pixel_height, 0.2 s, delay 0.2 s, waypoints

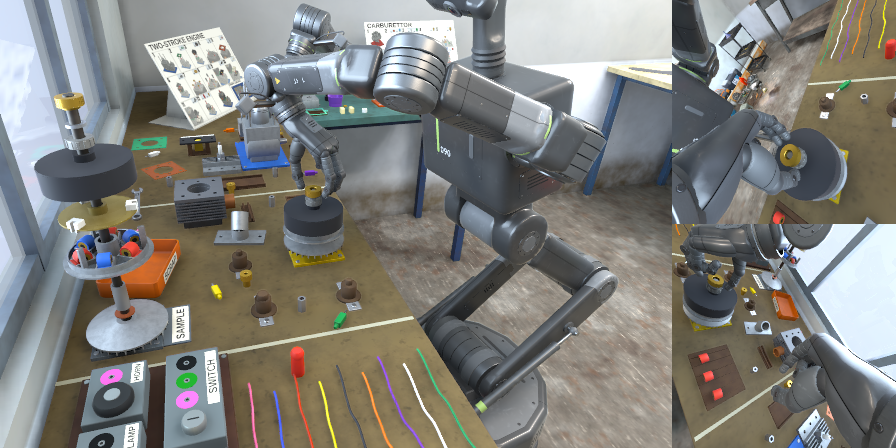R -108 348 1105, 0 100 0, -63 0 -78, 11, tips 15 28 124, 15 65 125, 6 43 74, -10 40 66, -21 39 59. L -37 407 855, 0 100 0, -88 0 47, 44, tips 15 -17 124, 24 -77 125, 7 -76 125, -10 -40 66, -21 -39 60. Base. Camera 555, 1 50 87, 100 -1 0

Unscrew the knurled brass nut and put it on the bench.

R287116207500501500501t500500500i500501500m500500500l501500500 L313188144500500500492t500496500i500503500m500503500r500500499l500499500 B500500500
